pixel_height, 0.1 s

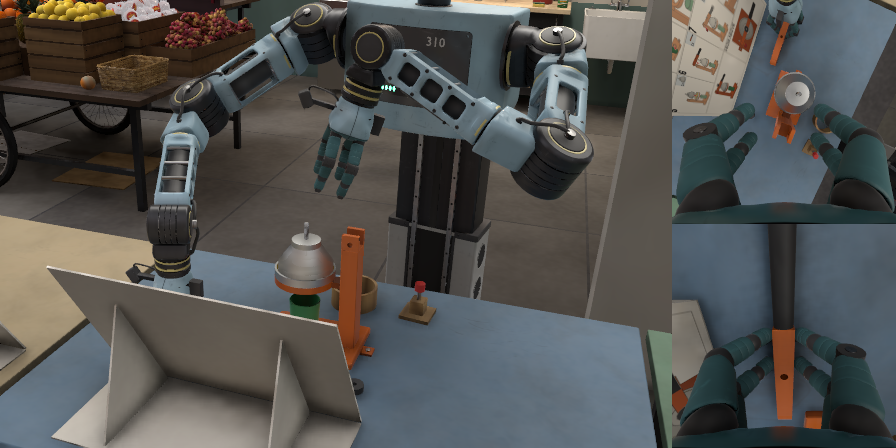R -260 700 1075, 0 100 0, 30 0 95, 21, tips 19 -19 131, 19 18 130, -19 18 130, -19 -18 131. L 4 390 1081, -30 96 0, -4 -1 100, 61, tips 19 39 131, 19 -38 131, -19 -39 131, -19 39 131. Base. Camera 719, 1 40 92, 100 -3 0

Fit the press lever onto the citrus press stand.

R177336020500500500481t500516494i500478490m500478490r500522490 L329177329500500500501t500500500i500500500m500499500r500500500 B500500500
